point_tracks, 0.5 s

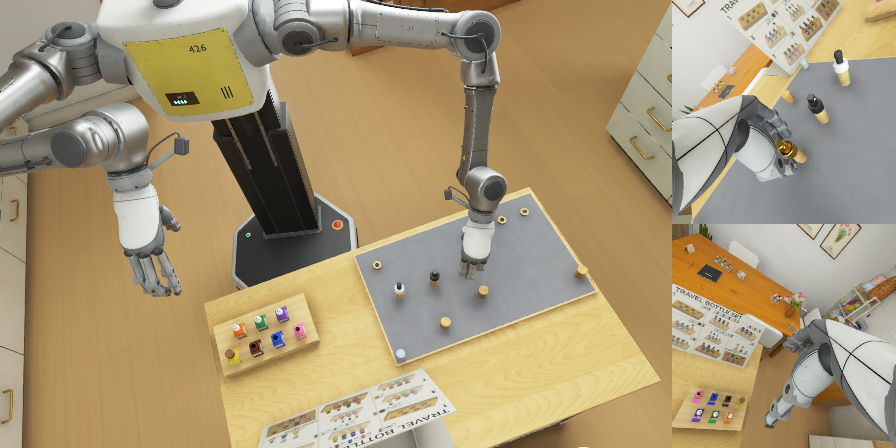R -279 56 833, 13 50 86, 5 86 -50, 104, tips 9 -10 133, 25 112 135, 7 113 135, -11 113 131. L 345 103 1269, 13 50 86, 20 -86 47, 34, tips 14 -26 134, 26 -76 136, 7 -76 135, -11 -43 71. Base. Camera 1253, -13 -50 -86
0: (140.8, 220.5, 0.730)
1: (177.8, 224.3, 0.864)
2: (169.5, 288.5, 0.802)
3: (0.009, -0.010, 0.133)
4: (0.025, 0.112, 0.135)
5: (0.007, 0.113, 0.135)
6: (-0.011, 0.113, 0.131)
10: (471.1, 240.6, 1.166)
11: (466.8, 252.7, 1.282)
12: (465.3, 271.3, 1.256)
13: (0.014, -0.026, 0.134)
14: (0.026, -0.076, 0.136)
15: (0.007, -0.076, 0.135)
16: (-0.011, -0.043, 0.071)
base: (0.000, 0.000, 0.000)

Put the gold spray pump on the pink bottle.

0: (140.9, 220.6, 0.730)
1: (177.8, 224.4, 0.864)
2: (169.6, 288.6, 0.802)
10: (470.9, 240.9, 1.168)
11: (466.3, 255.5, 1.280)
12: (465.3, 269.0, 1.262)
13: (0.016, -0.033, 0.134)
14: (0.026, -0.067, 0.136)
15: (0.007, -0.068, 0.135)
16: (-0.011, -0.044, 0.071)
